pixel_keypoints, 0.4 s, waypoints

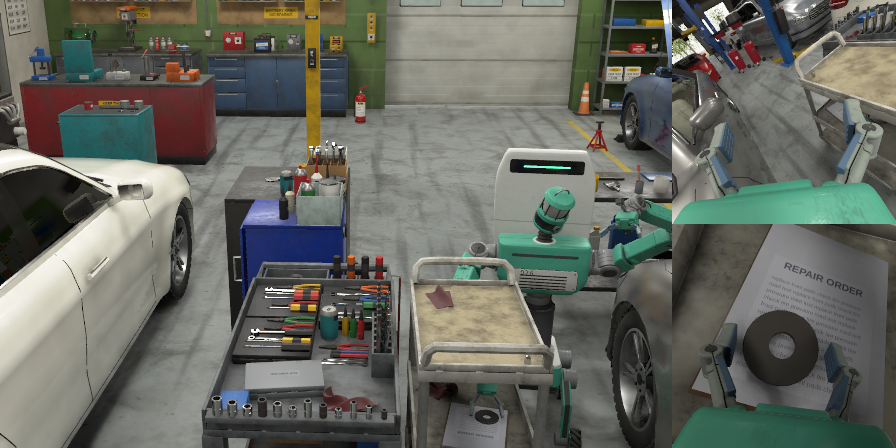R 568 721 2810, -8 90 -43, -99 -3 12, 99. L 1048 44 2756, -52 52 -68, -80 -1 60, 116. Base. Camera 1643, 0 -94 -33

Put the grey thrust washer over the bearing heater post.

R653738499664789496633781504 L788491500762516500799517500 B500500500
